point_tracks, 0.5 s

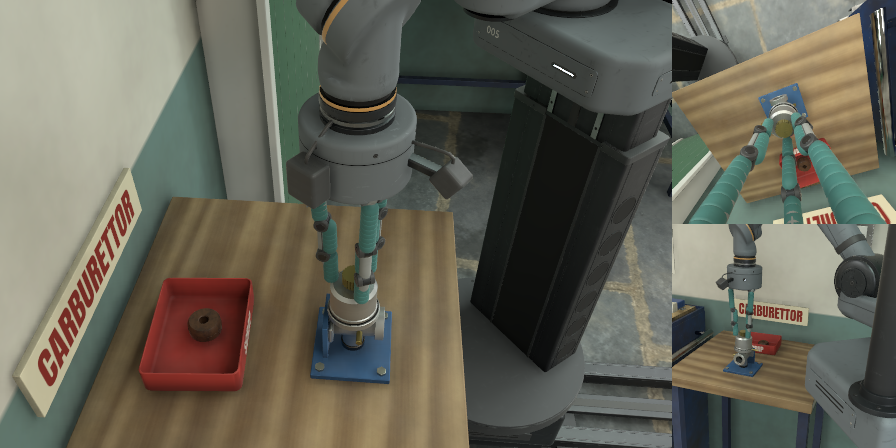R 19 52 665, 1 73 68, 29 65 -70, 34. Base. Camera 619, 0 -73 -68
0: (354.9, 184.4, 0.583)
1: (345.3, 255.0, 0.684)
2: (361.3, 291.1, 0.646)
base: (0.000, 0.000, 0.000)

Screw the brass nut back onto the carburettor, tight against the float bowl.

0: (355.4, 184.7, 0.583)
1: (328.3, 269.7, 0.668)
2: (379.0, 275.6, 0.662)
